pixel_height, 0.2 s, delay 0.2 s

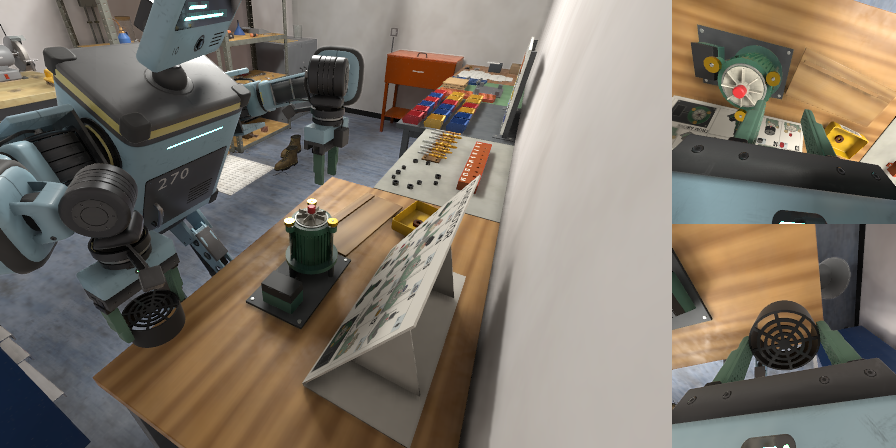R -275 423 336, 1 100 0, -47 0 -88, 82. L -11 340 670, -1 100 -1, 47 2 88, 48. Base. Camera 579, 2 58 81, 100 -4 0

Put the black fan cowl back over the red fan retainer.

R181248245500500501490 L343153246500500500500 B500500500
